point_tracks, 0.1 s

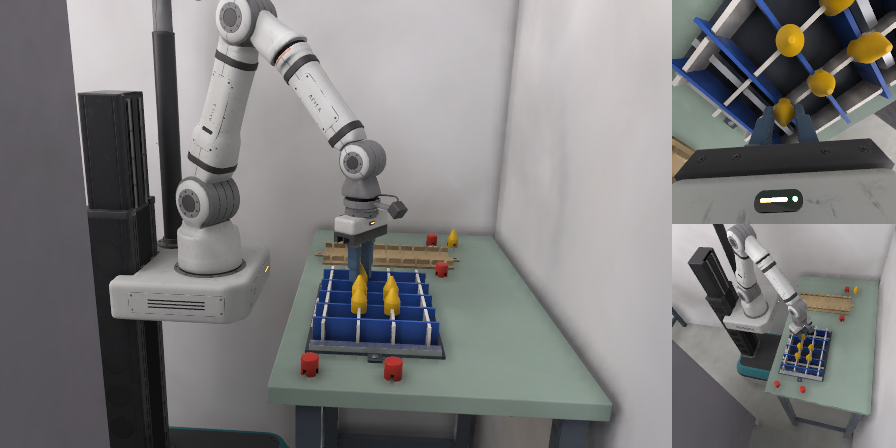R 48 97 1111, -1 97 26, -63 20 -75, 27. Camera 458, 2 -96 -27
0: (360.7, 213.2, 1.080)
1: (366.4, 269.7, 1.129)
2: (352.2, 275.9, 1.094)

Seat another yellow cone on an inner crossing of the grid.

0: (360.7, 213.9, 1.081)
1: (369.0, 269.3, 1.135)
2: (349.5, 277.8, 1.087)
